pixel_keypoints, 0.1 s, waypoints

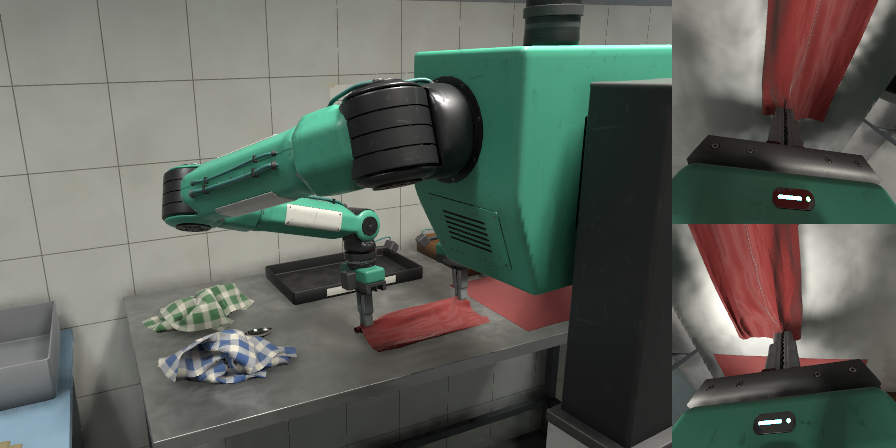R 297 165 1344, 10 98 14, -48 -8 87, 2. L 66 206 1218, 9 98 16, 47 10 -88, 3. Base. Camera 567, -3 -96 -27

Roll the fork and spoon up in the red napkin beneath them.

R618527503627603499618599503 L523558503532642499525637503
